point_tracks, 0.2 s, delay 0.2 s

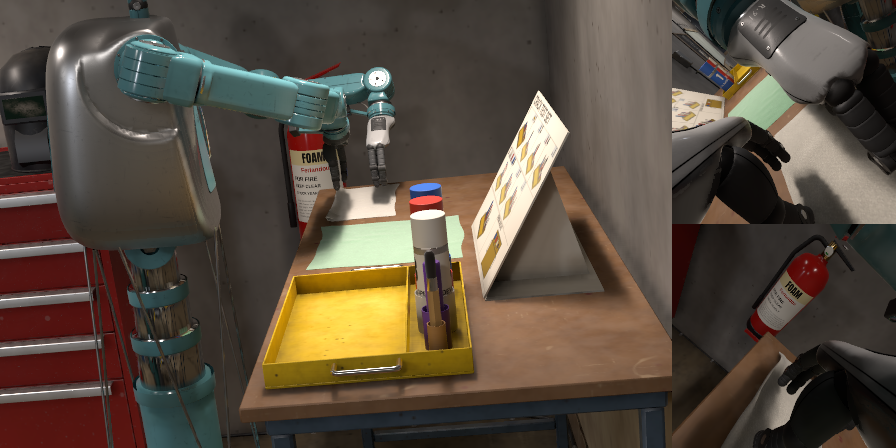R 5 -100 2386, 12 96 26, 9 -27 96, 56, tips 15 11 124, 21 82 125, 4 83 126. L 100 -107 2375, 11 96 27, 8 -28 96, 56, tips 15 -11 125, 21 -82 126, 4 -82 126. Base. Camera 595, -12 -96 -27
0: (330.8, 128.3, 2.355)
1: (335.4, 183.4, 2.350)
2: (338.5, 175.6, 2.423)
3: (0.015, 0.011, 0.124)
4: (0.021, 0.082, 0.125)
5: (0.004, 0.083, 0.126)
10: (373.3, 124.8, 2.343)
11: (379.4, 172.4, 2.412)
12: (378.0, 180.1, 2.339)
13: (0.015, -0.011, 0.125)
14: (0.021, -0.082, 0.126)
15: (0.004, -0.082, 0.126)
base: (0.000, 0.000, 0.000)

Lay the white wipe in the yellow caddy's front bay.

0: (337.8, 141.5, 2.357)
1: (342.6, 196.5, 2.353)
2: (345.1, 188.2, 2.426)
5: (0.004, 0.082, 0.125)
10: (372.9, 138.4, 2.349)
11: (379.0, 185.5, 2.418)
12: (377.6, 193.6, 2.345)
14: (0.021, -0.082, 0.125)
15: (0.004, -0.082, 0.125)
